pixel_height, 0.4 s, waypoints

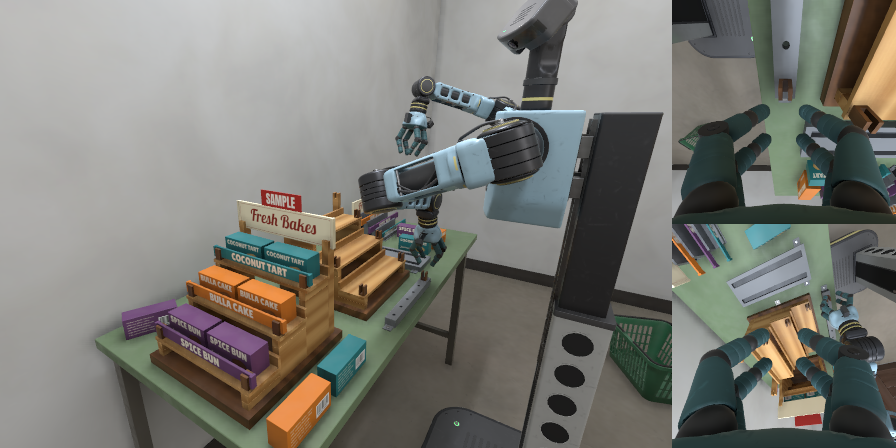R 263 125 1237, -19 97 -15, 58 -1 -81, 28, tips 19 -22 131, 19 22 131, -19 22 131, -19 -22 131. L 308 459 1040, 13 97 20, -84 0 54, 29, tips 19 23 131, 19 -22 131, -19 -22 131, -19 22 131. Base. Camera 532, 0 31 95, 100 0 0

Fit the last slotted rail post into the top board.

R408150408500500500501i500501500m500500500r500500500 L425269031501500500486t500491497i500513496m500513496r500486495 B500500500
